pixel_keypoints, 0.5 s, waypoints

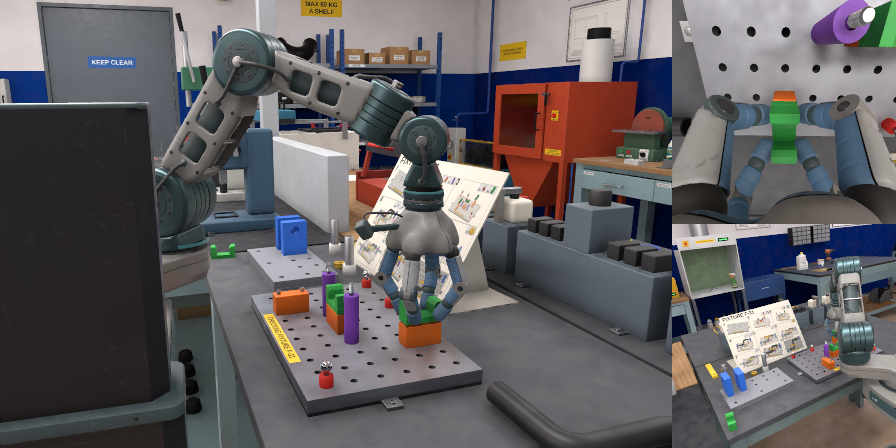R 133 131 868, 1 98 22, 43 -20 88, 39, tips 0 -28 156, 30 0 157, 0 29 157, -29 0 157. Base. Camera 401, -1 -98 -22

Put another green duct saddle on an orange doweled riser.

R585514501576636498590615503t500498500i502500500m500502500r498500500 B499500500
